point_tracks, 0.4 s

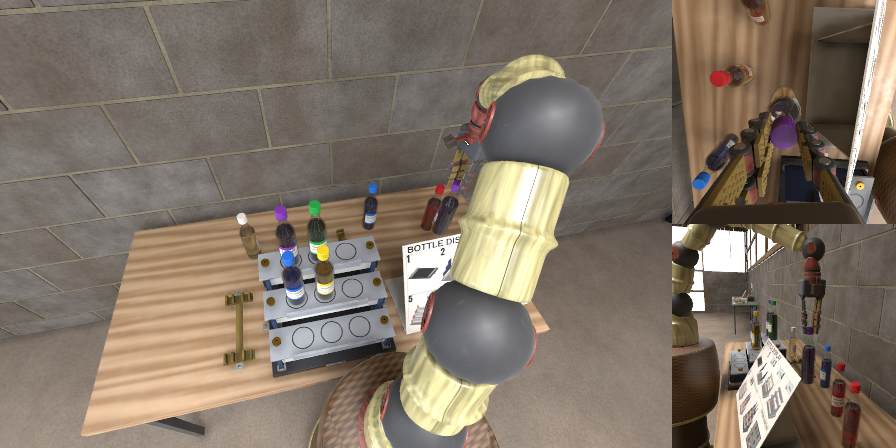R 357 -117 890, 0 62 78, 31 74 -59, 27. Base. Camera 1716, 0 -63 -77
0: (471.1, 149.8, 0.796)
1: (452.6, 177.8, 0.904)
2: (461.4, 188.4, 0.876)
base: (0.000, 0.000, 0.000)

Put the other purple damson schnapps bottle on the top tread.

0: (451.6, 142.1, 0.746)
1: (432.9, 175.7, 0.846)
2: (444.9, 181.2, 0.832)
